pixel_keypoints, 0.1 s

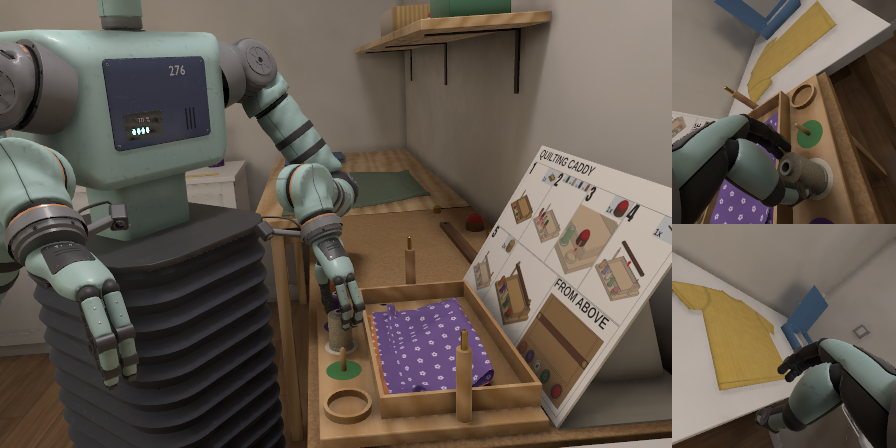R -191 120 446, 23 97 8, 60 -8 -80, 45, tips 13 10 105, 18 68 105, 3 68 105. L 4 136 780, 8 96 29, -51 -21 84, 41, tips 12 -13 104, 18 -66 106, 3 -66 105. Base. Camera 424, -7 -96 -29

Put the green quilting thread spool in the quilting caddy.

R239504500268700500287716500t500500500m500500500 L496493517492596518514616515t500502500i500498500m500498500 B500500500
